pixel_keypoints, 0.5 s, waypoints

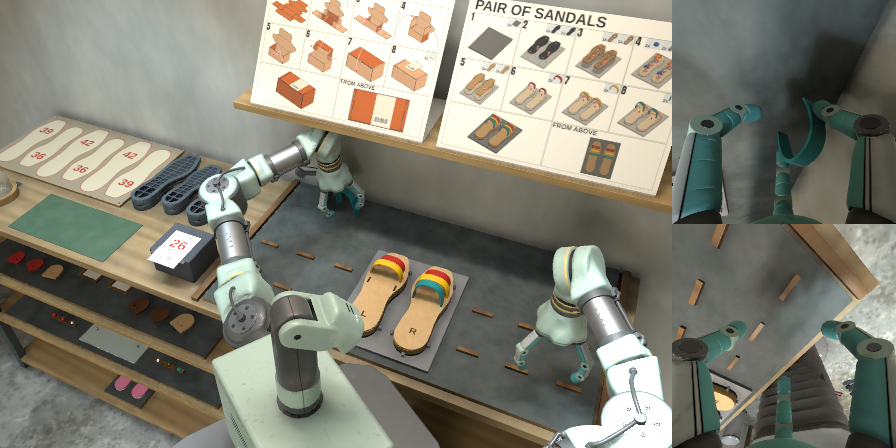R 408 256 1159, 2 76 65, -30 63 -72, 93, tips 0 -55 147, 48 28 147, -47 27 147. L 14 -55 1621, 18 62 76, -28 -71 65, 69, tips 0 46 147, 32 -18 146, -38 -24 147. Base. Camera 1076, -2 -76 -65

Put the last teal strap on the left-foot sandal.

R725636500712663502710736498t500500500i500500500m500500500 L497487383497520388510551392t500495500i500500500m505506499 B500500500
